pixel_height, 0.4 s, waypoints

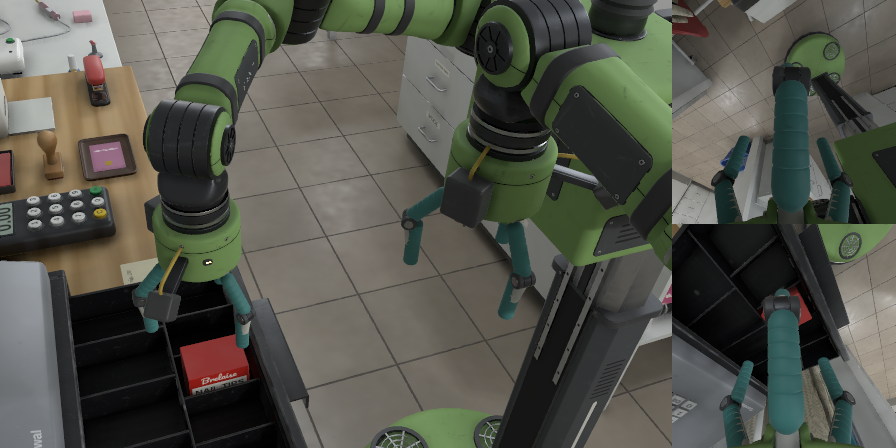R -109 561 507, -1 100 0, 94 1 35, 100. L 153 432 460, 0 100 0, -36 0 93, 102. Camera 712, 4 64 77, 100 -6 0

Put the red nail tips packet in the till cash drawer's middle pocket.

R203297181500500500500 L471270280
